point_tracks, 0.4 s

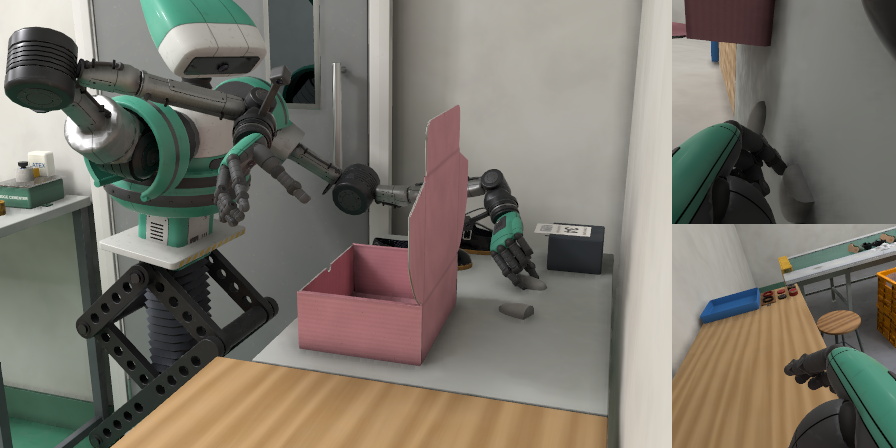R -90 -32 1073, 55 74 -38, -69 16 -70, 96, tips 15 -12 123, 21 106 124, 4 106 125, -13 107 122, -28 104 102. L 384 110 1507, 56 81 -16, 57 -23 79, 31, tips 15 -15 124, 15 -78 125, 6 -44 74, -10 -40 66, -21 -39 60. Base. Camera 531, -1 -96 -27
0: (230.0, 141.6, 1.118)
1: (301.3, 195.3, 1.114)
2: (240.2, 206.3, 1.032)
3: (0.015, -0.012, 0.123)
4: (0.021, 0.106, 0.124)
5: (0.004, 0.106, 0.125)
6: (-0.013, 0.107, 0.122)
7: (-0.028, 0.104, 0.102)
10: (490.9, 229.1, 1.527)
11: (530.8, 274.3, 1.528)
12: (521.5, 281.7, 1.487)
13: (0.015, -0.015, 0.124)
14: (0.015, -0.078, 0.125)
15: (0.006, -0.044, 0.074)
16: (-0.010, -0.040, 0.066)
17: (-0.021, -0.039, 0.060)
base: (0.000, 0.000, 0.000)

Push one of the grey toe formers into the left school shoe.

10: (491.0, 230.3, 1.527)
11: (530.2, 276.0, 1.525)
12: (522.3, 282.3, 1.491)
13: (0.015, -0.021, 0.124)
14: (0.015, -0.074, 0.125)
17: (-0.021, -0.039, 0.059)
